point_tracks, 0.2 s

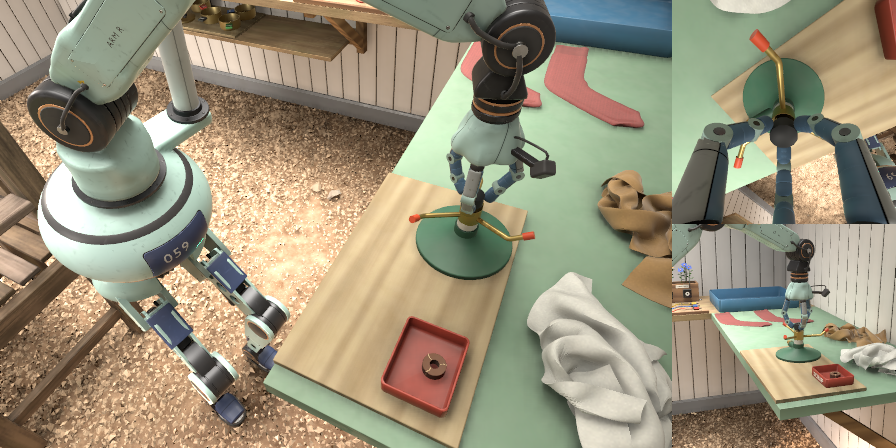R 211 -43 661, 6 67 74, -100 6 3, 29, tips 0 -23 146, 19 11 145, -20 11 145. Base. Camera 1417, -6 -67 -74
0: (489.3, 129.5, 0.572)
1: (489.5, 193.7, 0.660)
2: (457.1, 195.7, 0.661)
3: (0.000, -0.023, 0.146)
4: (0.019, 0.011, 0.145)
5: (-0.020, 0.011, 0.145)
base: (0.000, 0.000, 0.000)

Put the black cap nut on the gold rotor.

0: (489.8, 129.6, 0.572)
1: (494.1, 193.4, 0.660)
2: (453.7, 195.8, 0.662)
3: (0.000, -0.030, 0.146)
4: (0.026, 0.015, 0.145)
5: (-0.026, 0.014, 0.145)
